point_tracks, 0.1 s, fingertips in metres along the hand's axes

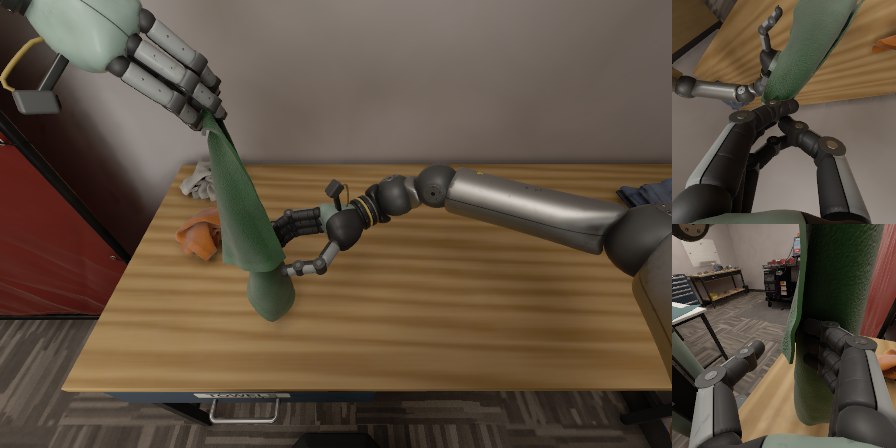R -89 52 505, -86 45 -23, -49 -65 58, 44, tips 0 -32 145, 23 30 147, 0 30 147, -23 30 146. L -153 -138 347, 55 34 76, -71 -28 64, 0, tips 0 2 142, 23 6 142, 0 -15 150, -23 8 141. Base. Head 0 49. Camera 1443, 0 -66 -75
0: (343.0, 221.8, 0.532)
1: (289.9, 267.8, 0.486)
2: (275.0, 240.7, 0.524)
3 thumb: (0.000, -0.032, 0.145)
4 index: (0.023, 0.030, 0.147)
5 middle: (0.000, 0.030, 0.147)
6 ring: (-0.023, 0.030, 0.146)
10: (78.8, 14.4, 0.256)
11: (199.6, 104.2, 0.353)
12: (207.0, 104.6, 0.341)
13 thumb: (0.000, 0.002, 0.142)
14 index: (0.023, 0.006, 0.142)
15 middle: (0.000, -0.015, 0.150)
16 ring: (-0.023, 0.008, 0.141)
base: (0.000, 0.000, 0.000)
head: (0.001, 0.850)

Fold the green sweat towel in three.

4 index: (0.023, 0.031, 0.147)
10: (78.9, 14.1, 0.256)
11: (199.8, 104.0, 0.353)
12: (207.1, 104.5, 0.340)
13 thumb: (0.000, -0.013, 0.133)
14 index: (0.023, 0.007, 0.141)
15 middle: (0.000, 0.008, 0.141)
16 ring: (-0.023, 0.009, 0.141)
head: (0.001, 0.852)
